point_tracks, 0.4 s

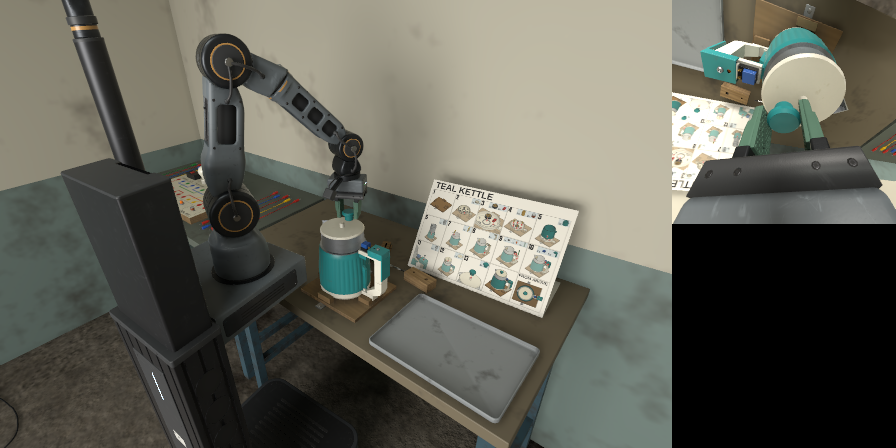R 36 -34 1022, 6 88 47, -96 -8 28, 36. Base. Camera 736, -6 -88 -47
0: (345.8, 169.4, 0.965)
1: (357.9, 211.5, 1.014)
2: (338.1, 210.0, 1.030)
base: (0.000, 0.000, 0.000)

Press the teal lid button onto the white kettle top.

0: (338.8, 170.8, 0.990)
1: (344.4, 211.1, 1.045)
2: (337.4, 210.7, 1.050)
base: (0.000, 0.000, 0.001)
